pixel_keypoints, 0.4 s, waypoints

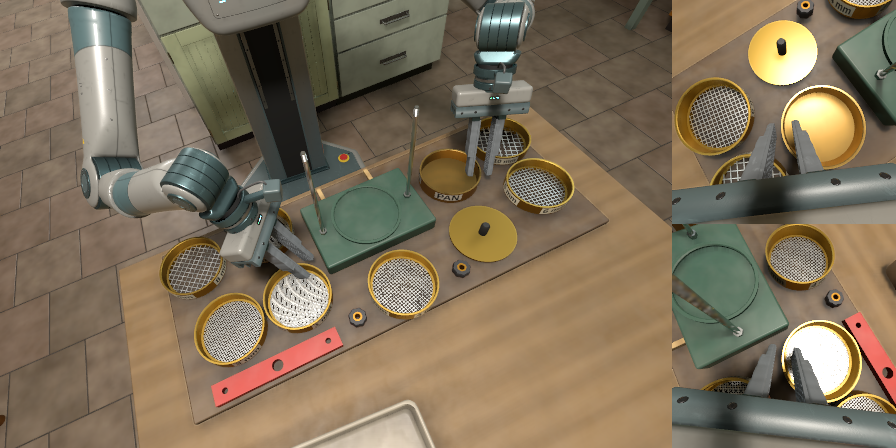R -61 75 670, 50 52 69, -19 84 -50, 26. L 295 -115 745, 9 80 59, -99 4 9, 26. Base. Camera 644, -10 -53 -84

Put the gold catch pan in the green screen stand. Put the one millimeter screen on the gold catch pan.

R425510500468551491465565510 L650330500635416498645416502 B500500500
